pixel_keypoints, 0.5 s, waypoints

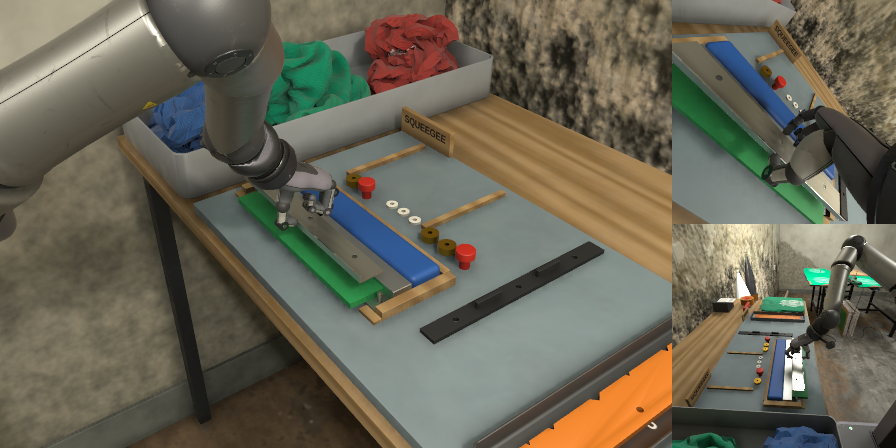R -38 -3 930, 3 80 60, 84 -35 43, 20, tips 14 16 91, 15 61 92, 5 37 53, -8 36 47. Base. Camera 582, -3 -82 -57

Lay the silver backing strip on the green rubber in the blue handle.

R467390505464507508480498501t500513496i502485493m500500500r500500500 B500500500
